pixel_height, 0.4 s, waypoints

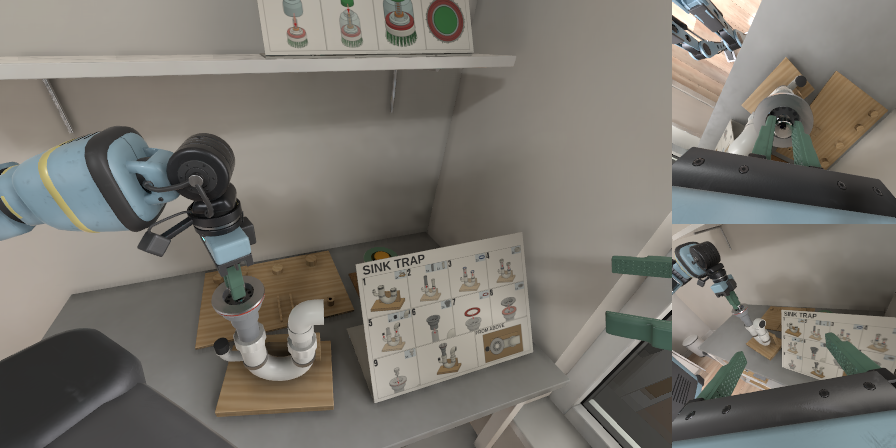R 307 223 210, -68 40 61, 68 4 73, 110. L -170 341 334, -1 100 -1, -59 0 81, 23. Base. Camera 645, 0 55 84, 100 0 0

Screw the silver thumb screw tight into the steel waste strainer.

R624291422 L233283308500501500513 B500500500
